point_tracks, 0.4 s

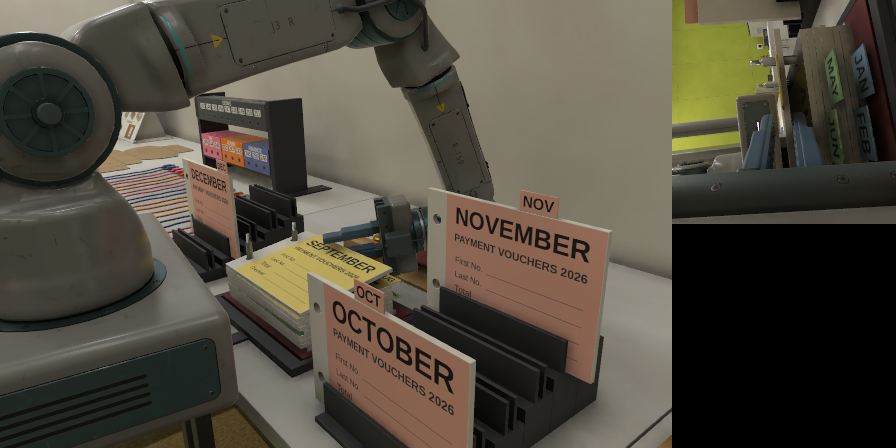R -6 34 794, -98 18 0, 17 93 34, 17. Base. Camera 364, -5 -95 -31
0: (410.3, 231.4, 0.793)
1: (329.2, 234.2, 0.788)
2: (333.3, 256.4, 0.800)
base: (0.000, 0.000, 0.000)

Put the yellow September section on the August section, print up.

0: (420.1, 230.1, 0.793)
1: (339.1, 232.9, 0.788)
2: (343.0, 255.2, 0.800)
